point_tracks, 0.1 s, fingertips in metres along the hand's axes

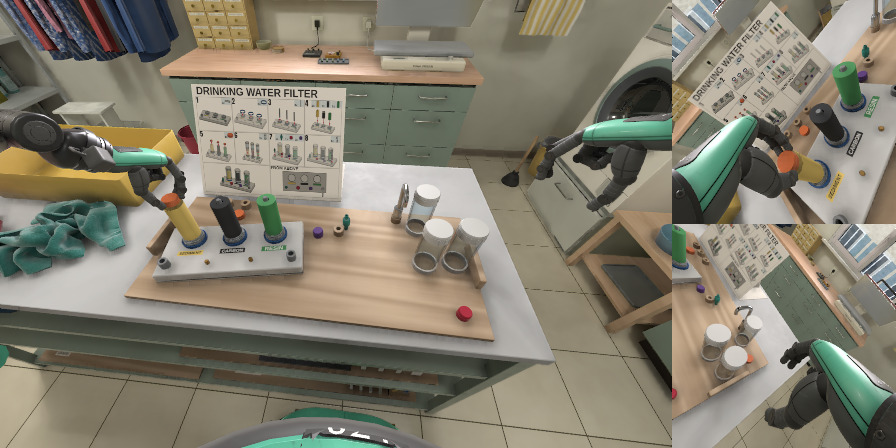R 381 -61 418, 0 66 75, -39 -69 61, 68, tips 15 5 124, 24 89 125, 6 89 125, -10 40 66, -22 39 60. L -350 -56 542, 1 68 74, -45 66 -60, 25, tips 15 -24 124, 24 -63 125, 6 -64 125, -10 -42 56, -22 -42 51. Base. Head 7 45. Camera 1391, -1 -68 -74
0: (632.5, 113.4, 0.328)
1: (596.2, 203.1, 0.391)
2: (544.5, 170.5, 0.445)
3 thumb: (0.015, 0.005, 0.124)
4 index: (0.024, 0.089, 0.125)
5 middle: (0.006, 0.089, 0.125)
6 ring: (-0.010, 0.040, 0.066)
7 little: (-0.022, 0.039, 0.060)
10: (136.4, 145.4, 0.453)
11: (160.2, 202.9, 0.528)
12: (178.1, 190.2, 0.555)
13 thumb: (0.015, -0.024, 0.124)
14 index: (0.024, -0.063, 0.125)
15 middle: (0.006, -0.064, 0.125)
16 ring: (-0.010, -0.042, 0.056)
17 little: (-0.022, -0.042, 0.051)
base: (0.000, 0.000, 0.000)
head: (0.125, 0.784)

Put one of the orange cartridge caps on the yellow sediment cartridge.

0: (631.9, 113.3, 0.329)
1: (595.8, 202.9, 0.392)
2: (544.1, 170.5, 0.446)
5 middle: (0.006, 0.088, 0.125)
6 ring: (-0.010, 0.041, 0.065)
7 little: (-0.021, 0.039, 0.060)
10: (137.6, 146.9, 0.456)
11: (164.0, 201.8, 0.535)
12: (176.0, 193.3, 0.553)
13 thumb: (0.018, -0.052, 0.115)
14 index: (0.022, -0.050, 0.120)
15 middle: (0.006, -0.051, 0.120)
16 ring: (-0.010, -0.042, 0.057)
17 little: (-0.021, -0.042, 0.051)
